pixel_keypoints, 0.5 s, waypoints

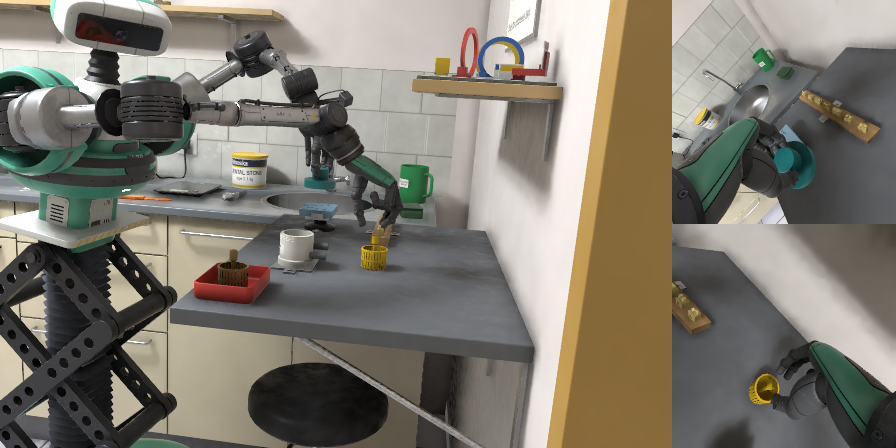R 74 -8 1246, -6 97 23, 99 3 13, 28, tips 15 25 125, 24 68 125, 7 68 125, -10 40 66, -22 39 60. L -35 -125 1462, -6 98 20, -38 17 -91, 32, tips 15 -24 124, 20 -72 125, 5 -71 125, -12 -65 122, -28 -67 109. Base. Camera 348, 6 -98 -21

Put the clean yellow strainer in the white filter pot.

R543420503529508503550509503t500503500i500496500m500497500r500500500l500500500 L487342500481419505488417495t502472491i499519495m500510497l500500500 B500500500
